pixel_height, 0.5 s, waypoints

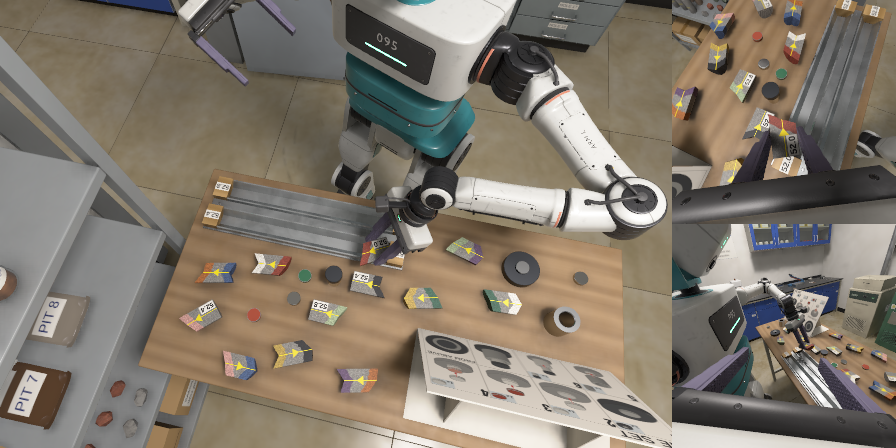R -151 678 659, 72 40 -56, -68 25 -69, 128. L 73 947 344, -38 92 -11, -29 -1 96, 47. Base. Camera 1032, -2 92 39, 100 2 0

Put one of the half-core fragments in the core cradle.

R265053354 L374242081500543501488 B500500500
